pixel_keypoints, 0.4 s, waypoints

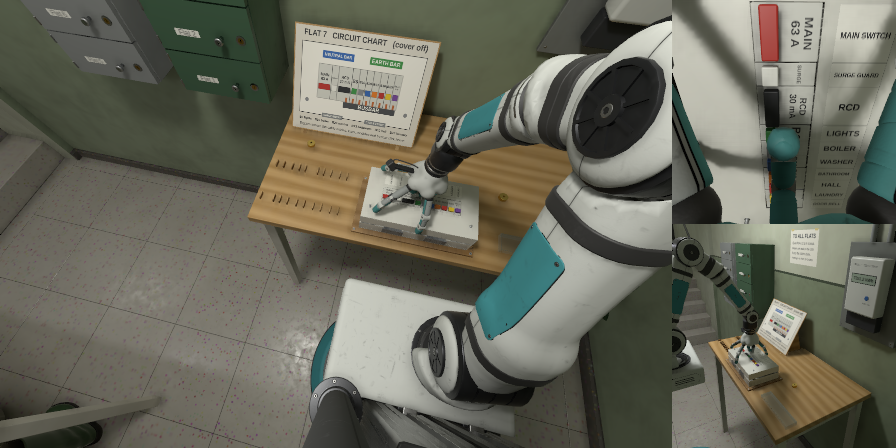R 212 -68 791, -13 41 90, 91 -31 27, 141, tips 0 -119 127, 112 -36 129, 58 77 142, 12 -17 93, -88 -31 143. Base. Camera 760, 0 -44 -90

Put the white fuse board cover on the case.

R592429511552475513595454507t500500499i500500501m486487506r500500501l518510506 B500500500
